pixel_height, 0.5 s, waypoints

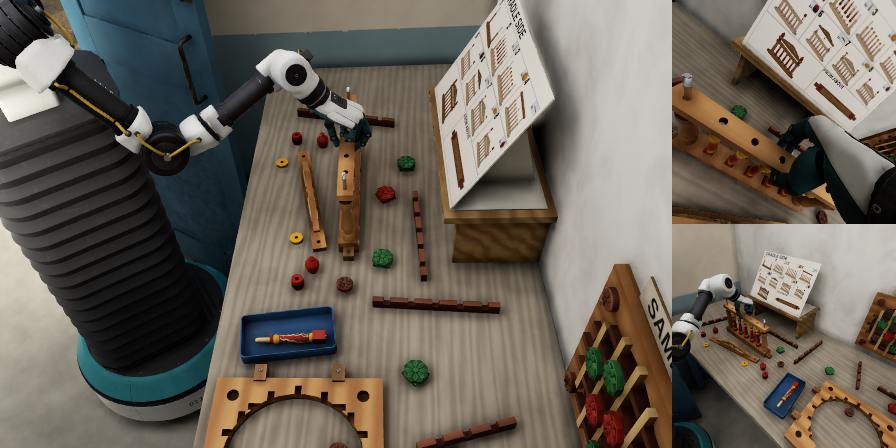R -26 841 1040, 0 100 0, 100 0 -4, 29, tips 15 23 124, 24 67 125, 6 67 125, -10 43 56, -22 42 51. Base. Camera 1024, -5 73 68, 100 6 0

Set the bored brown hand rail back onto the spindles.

R347145170500501501485t502521494i499490497m501491497r500499500l501499500 B500500500
